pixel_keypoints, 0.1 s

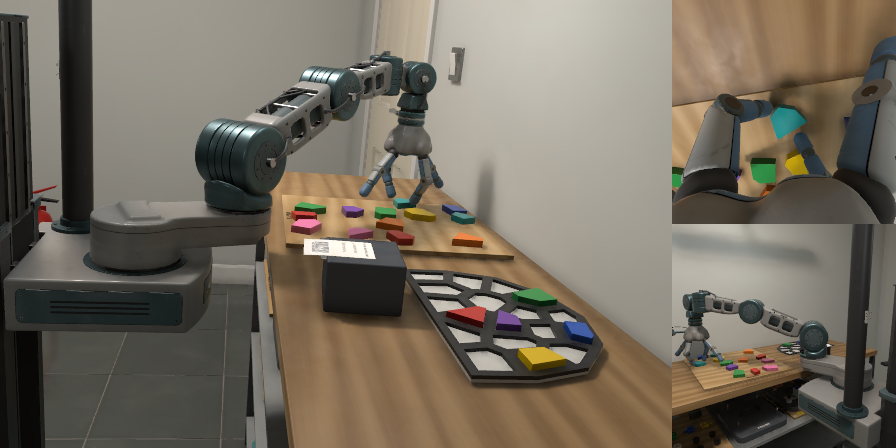R 153 -68 1525, -9 96 26, 66 25 -71, 49, tips 0 -34 158, 124 0 138, 0 34 158, -124 0 138. Base. Camera 359, 9 -96 -26

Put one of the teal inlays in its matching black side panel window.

R571380501554452503577463499t500500500i500500500m500501500r500500500 B500500500
